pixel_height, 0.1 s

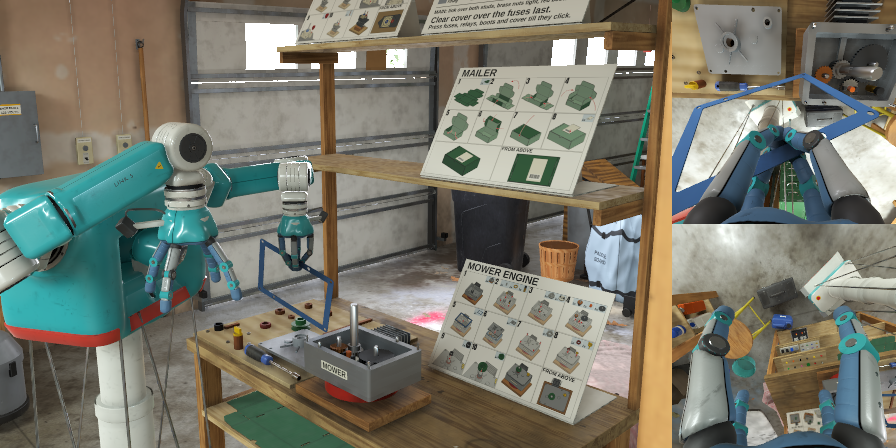R -220 307 981, 1 100 0, 32 -1 95, 126, tips 0 -73 123, 72 0 123, 0 72 123, -72 0 123. L -103 442 1585, 0 100 1, 100 0 -5, 0, tips 0 5 124, 6 0 124, 0 -6 124, -6 0 123. Base. Camera 751, 0 21 98, 100 2 0

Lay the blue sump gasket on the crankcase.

R191288444i500500500r500500500 L299267312500500500501t500494497i489500495m500510495r508500496 B500500500
